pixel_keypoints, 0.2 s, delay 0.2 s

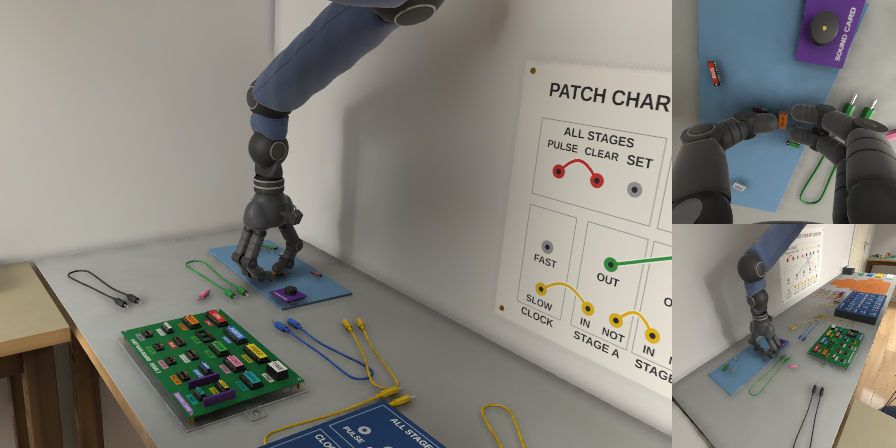R -134 104 1302, -2 95 32, -71 21 -68, 14, tips 0 -19 159, 15 18 160, -15 18 160. Camera 507, 4 -95 -30

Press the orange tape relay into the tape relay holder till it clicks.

R433491500438572497430577504t500508500i500493500m500492500
